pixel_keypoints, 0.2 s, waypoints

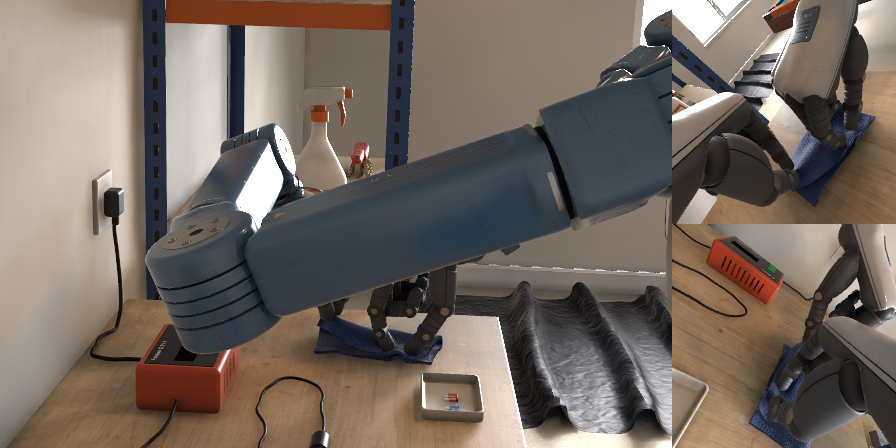R 97 174 1637, -17 95 27, -97 -20 11, 0, tips 22 53 173, 23 87 176, 9 61 96, -14 58 85, -30 57 77. L -8 120 1658, 2 96 29, -61 24 -76, 0, tips 22 -58 176, 23 -78 178, 9 -64 89, -14 -61 80, -32 -60 73. Camera 589, 3 -97 -24

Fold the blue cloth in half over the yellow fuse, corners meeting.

R581562500575680500556674500t499494502i499503501m500501497r500501497l500501498 L492504500t501488496i502513496m500500500r500500500l501500500
